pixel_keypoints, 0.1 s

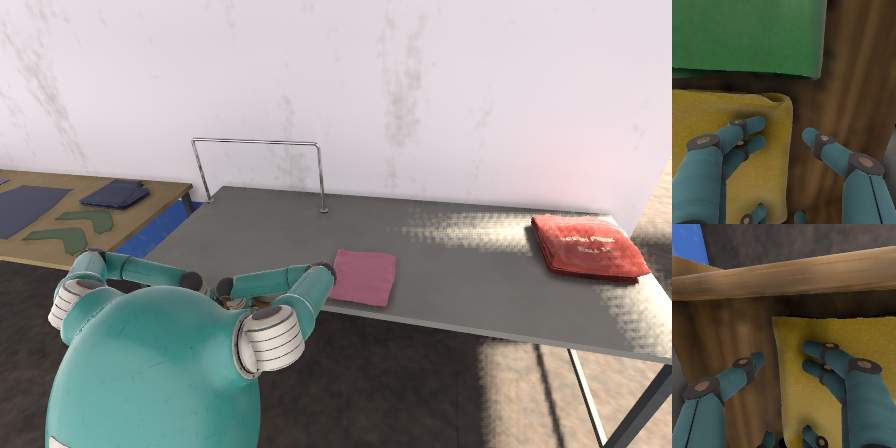R -302 348 1254, 12 64 76, -21 77 -61, 40, tips 0 -29 145, 12 28 146, -12 28 146. L -433 337 1286, 10 65 76, 22 -76 61, 40, tips 0 29 145, 12 -28 147, -12 -28 146. Base. Camera 1683, -6 -83 -55

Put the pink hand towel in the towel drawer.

R403618493417630492412650498t500500500i500500500m500500500 L368609493384623492378641498t500500500i500500500m500500500
